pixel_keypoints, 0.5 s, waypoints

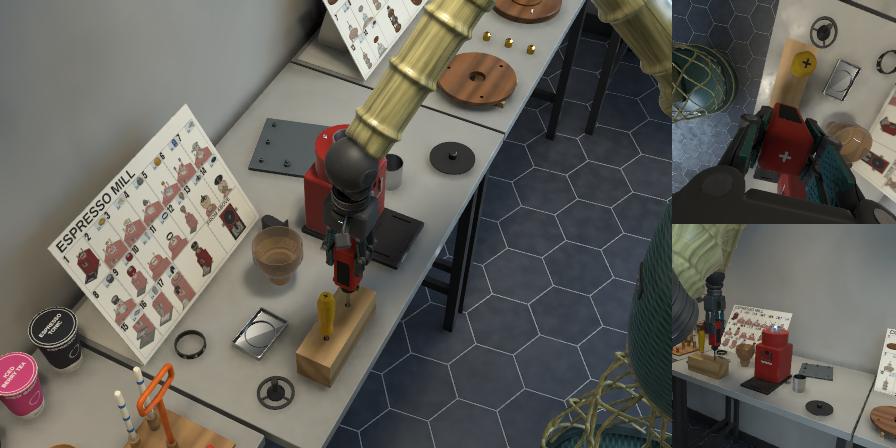R 23 55 1590, -1 64 76, -88 -36 30, 42. Base. Camera 1452, 0 -66 -75

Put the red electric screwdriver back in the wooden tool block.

R513485506525559507500543505 B500500500
